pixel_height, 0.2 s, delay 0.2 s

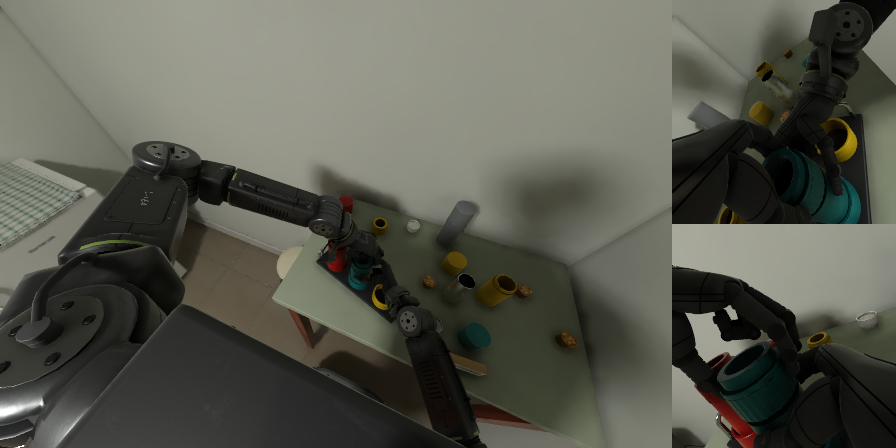R 76 588 304, -84 35 42, 45 0 89, 51, tips 13 6 104, 20 69 105, 5 70 105, -8 34 48, -18 34 44. L 72 545 302, -2 100 1, -100 -2 1, 52, tips 11 -9 104, 19 -73 105, 5 -73 105, -9 -36 47, -18 -35 43. Base. Head 23 52. Camera 678, 0 78 62, 100 0 0

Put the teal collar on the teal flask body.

R361266090500500500485t502532494i499484498m500485497r500500500l500500500 L362258133500599499485t503476496i499513499m501513498r500501500l500500500 B500500500
